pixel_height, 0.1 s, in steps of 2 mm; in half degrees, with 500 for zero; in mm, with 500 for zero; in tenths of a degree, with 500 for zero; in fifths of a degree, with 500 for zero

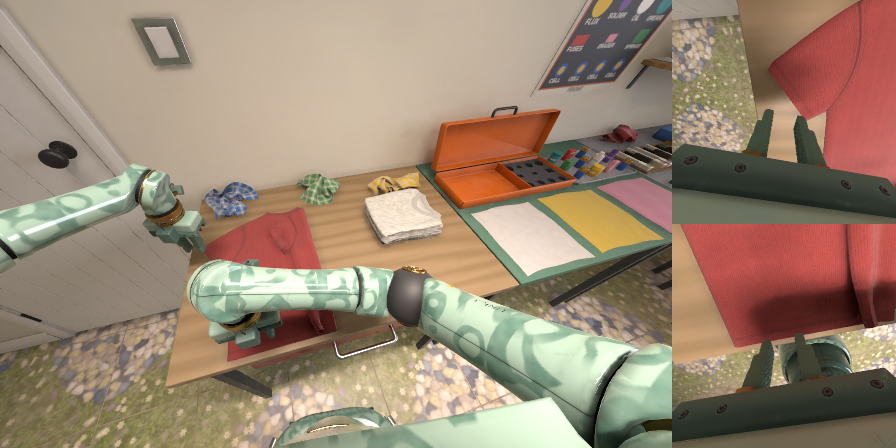R -156 504 143, 1 100 0, 96 -1 28, 28. L -382 493 359, 0 100 1, 100 0 -3, 27. Base. Head -8 48. Camera 1347, 0 74 67, 100 0 0

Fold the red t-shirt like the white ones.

R246342418501500501500 L198243421501483500500 B500500500
